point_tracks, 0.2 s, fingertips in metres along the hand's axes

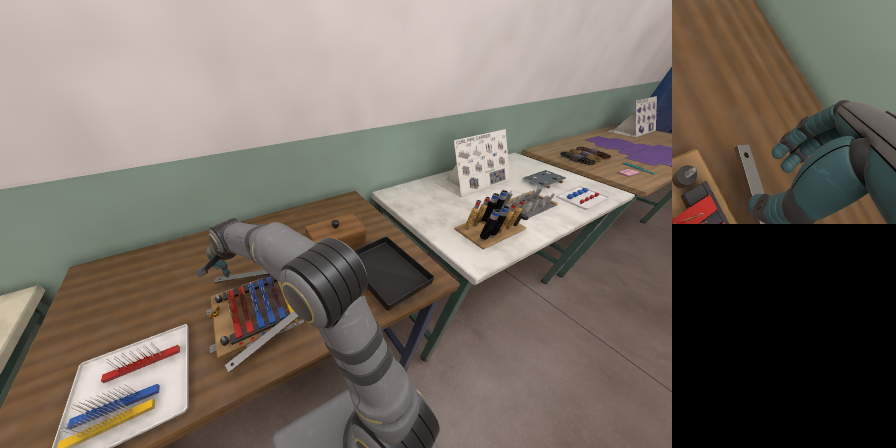R -327 131 682, -3 78 63, -74 -44 51, 32, tips 13 16 105, 17 63 106, 3 59 106. Base. Head -26 38. Camera 651, 0 -78 -62
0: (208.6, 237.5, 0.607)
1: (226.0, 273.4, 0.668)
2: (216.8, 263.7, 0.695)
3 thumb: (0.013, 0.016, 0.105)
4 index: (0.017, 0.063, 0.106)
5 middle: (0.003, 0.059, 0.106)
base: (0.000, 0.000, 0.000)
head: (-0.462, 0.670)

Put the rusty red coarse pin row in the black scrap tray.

0: (212.8, 241.0, 0.594)
1: (229.8, 275.0, 0.662)
2: (219.0, 269.8, 0.674)
3 thumb: (0.013, 0.023, 0.105)
4 index: (0.017, 0.057, 0.106)
5 middle: (0.003, 0.055, 0.105)
